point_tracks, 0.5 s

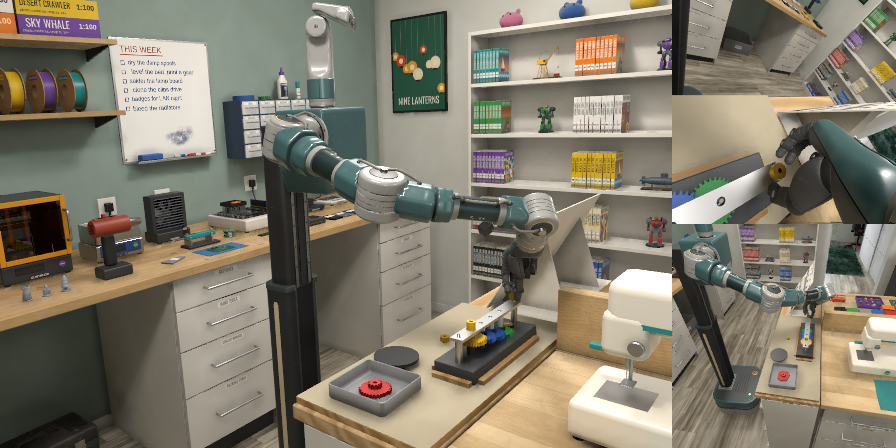R 404 152 1280, 5 98 21, 3 -21 98, 32, tips 15 23 124, 24 71 125, 6 70 125, -10 40 66, -21 39 59. Base. Camera 550, -5 -98 -20
0: (514.6, 238.7, 1.255)
1: (516.7, 294.1, 1.255)
2: (510.4, 286.5, 1.306)
3: (0.015, 0.023, 0.124)
4: (0.024, 0.071, 0.125)
5: (0.006, 0.070, 0.125)
6: (-0.010, 0.040, 0.066)
7: (-0.021, 0.039, 0.059)
base: (0.000, 0.000, 0.000)

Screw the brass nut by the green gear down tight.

0: (515.8, 240.6, 1.257)
1: (522.2, 293.6, 1.269)
2: (506.8, 290.5, 1.294)
3: (0.015, 0.033, 0.124)
4: (0.024, 0.062, 0.125)
5: (0.006, 0.061, 0.125)
